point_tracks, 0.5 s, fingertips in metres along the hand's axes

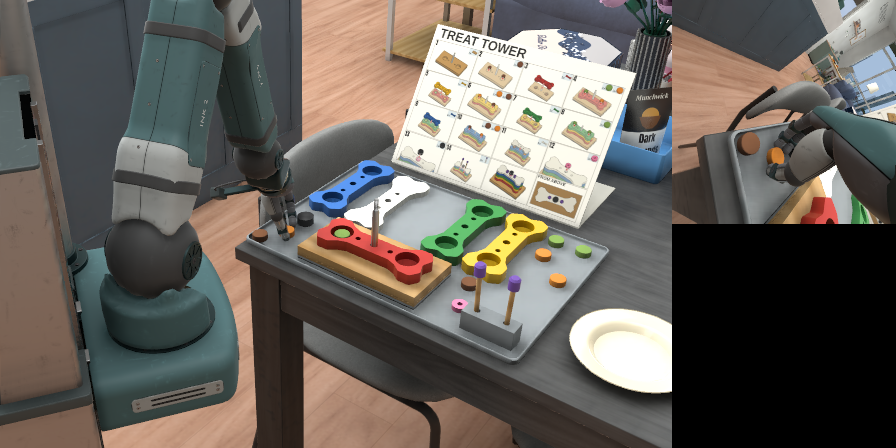R -91 5 1495, 19 83 52, 7 -54 84, 25, tips 15 26 125, 24 65 126, 6 67 126. Base. Camera 834, 2 -84 -54
0: (269.9, 168.5, 1.433)
1: (283.7, 232.6, 1.476)
2: (286.5, 219.2, 1.514)
3 thumb: (0.015, 0.026, 0.125)
4 index: (0.024, 0.065, 0.126)
5 middle: (0.006, 0.067, 0.126)
base: (0.000, 0.000, 0.000)

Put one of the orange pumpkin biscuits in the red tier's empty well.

0: (279.7, 153.1, 1.415)
1: (293.4, 216.2, 1.465)
2: (295.6, 208.2, 1.488)
3 thumb: (0.016, 0.032, 0.124)
4 index: (0.023, 0.060, 0.125)
5 middle: (0.006, 0.064, 0.125)
